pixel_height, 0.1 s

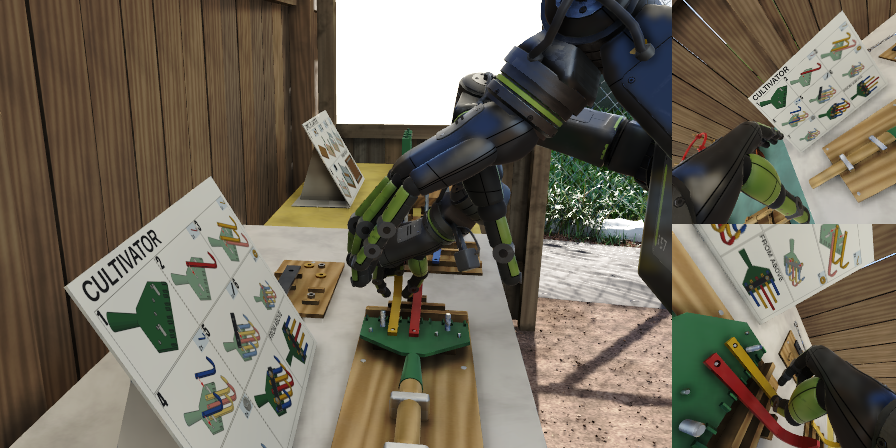R 94 382 923, 1 89 46, -99 -4 9, 8, tips 17 31 124, 17 62 126, 6 45 63, -10 43 56, -22 42 51. L 81 179 479, 0 100 0, 99 0 -16, 96, tips 15 12 123, 21 -106 124, 4 -106 125, -13 -107 122, -28 -104 102. Base. Camera 451, 0 28 96, 100 1 0

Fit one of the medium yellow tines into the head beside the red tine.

R395269103500500500503t499498500i499503499m500499505r500498504l500498504 L436267272500500500500
